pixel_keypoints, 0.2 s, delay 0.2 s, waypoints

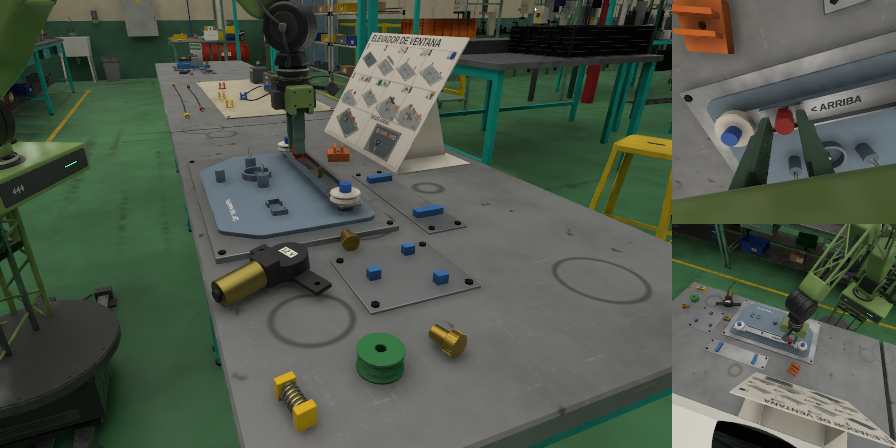R -83 -154 939, 1 90 43, 36 39 -84, 31. Base. Camera 301, -1 -91 -42

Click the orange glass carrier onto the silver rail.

R456290492457374492464382492 B500500500
